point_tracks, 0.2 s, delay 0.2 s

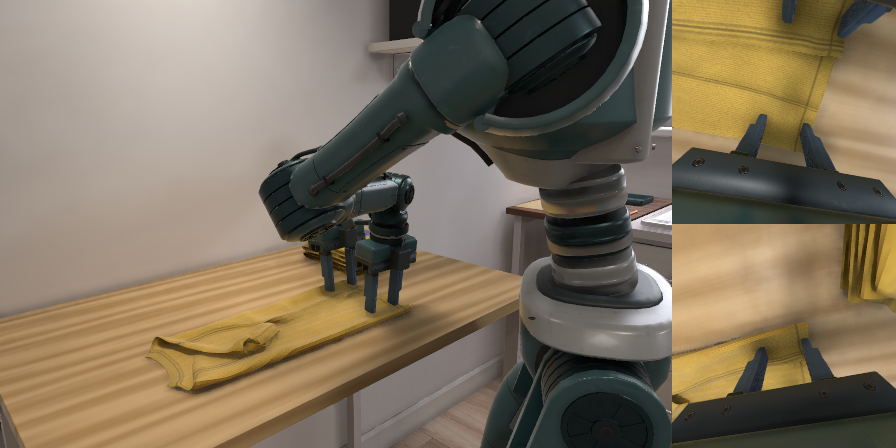R 10 116 1062, 8 98 16, 77 -16 62, 47. L 84 142 965, -5 95 30, 77 -15 62, 47. Base. Camera 1186, -2 -97 -23
0: (335.0, 222.0, 1.043)
1: (326.8, 284.6, 1.041)
2: (352.3, 276.9, 1.083)
10: (386.5, 238.6, 0.929)
11: (393.9, 296.2, 0.986)
12: (367.5, 305.0, 0.944)
base: (0.000, 0.000, 0.000)

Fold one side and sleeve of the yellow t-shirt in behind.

0: (335.0, 223.7, 1.044)
1: (326.7, 286.2, 1.042)
2: (352.2, 278.5, 1.084)
10: (386.5, 240.5, 0.930)
11: (394.0, 297.9, 0.987)
12: (367.6, 306.8, 0.945)
